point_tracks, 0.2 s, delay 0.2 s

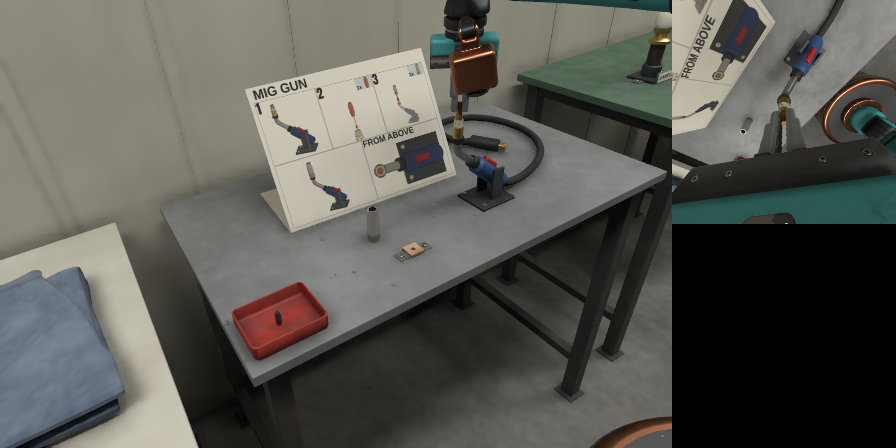R 226 -219 890, 8 82 57, 98 2 -18, 8. Camera 577, -8 -82 -57
0: (463.1, 35.0, 0.822)
1: (451.0, 103.3, 0.893)
2: (466.6, 103.0, 0.888)

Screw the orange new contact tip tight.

0: (462.5, 35.2, 0.822)
1: (455.0, 101.7, 0.898)
2: (461.7, 105.0, 0.883)
